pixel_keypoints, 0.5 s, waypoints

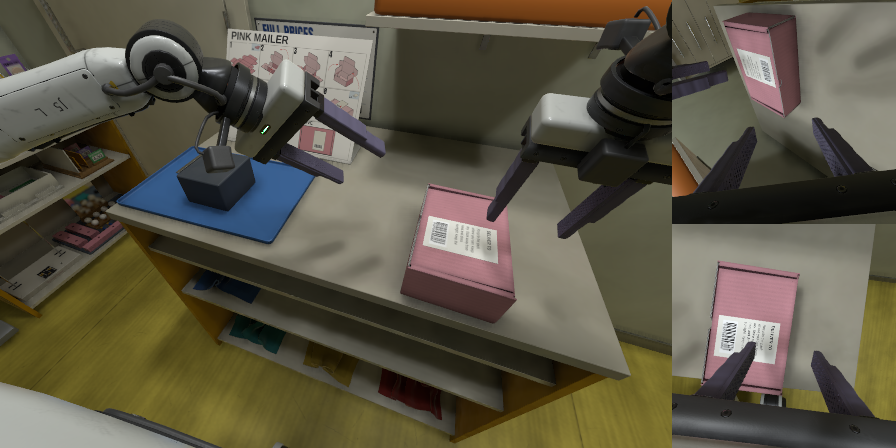R 270 -8 379, 8 53 84, 93 26 -25, 80. L 30 -97 424, 76 25 60, -65 33 69, 80. Base. Head 16 45. Camera 1217, 0 -71 -71

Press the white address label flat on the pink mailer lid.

R886412275743503345843537332 L452353501498428501542381502 E499500
